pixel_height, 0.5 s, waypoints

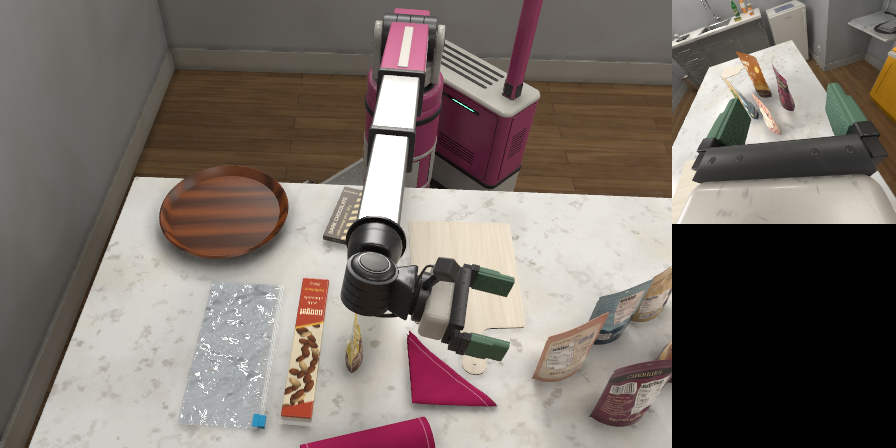R 219 745 513, 97 11 -23, -23 4 -97, 94. Camera 986, 0 74 68, 100 1 0

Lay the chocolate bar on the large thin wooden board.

R446270197451503560500
